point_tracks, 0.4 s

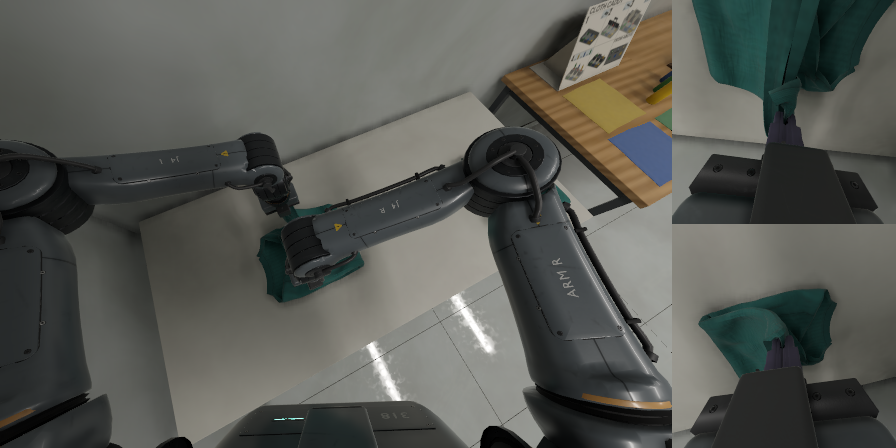R -75 137 618, -13 32 94, -91 33 -24, 5. L -158 -45 689, -7 22 97, -92 36 -15, 4. Base. Camera 804, 0 -36 -93
0: (308.6, 266.5, 0.505)
1: (312.1, 270.8, 0.621)
2: (303.7, 274.3, 0.615)
10: (276.5, 194.8, 0.572)
11: (279.8, 209.7, 0.687)
12: (287.4, 206.9, 0.691)
base: (0.000, 0.000, 0.000)

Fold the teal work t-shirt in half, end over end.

0: (297.5, 273.9, 0.533)
1: (303.3, 278.0, 0.647)
2: (296.8, 280.9, 0.643)
10: (267.6, 205.1, 0.599)
11: (273.4, 218.8, 0.714)
12: (279.4, 216.5, 0.717)
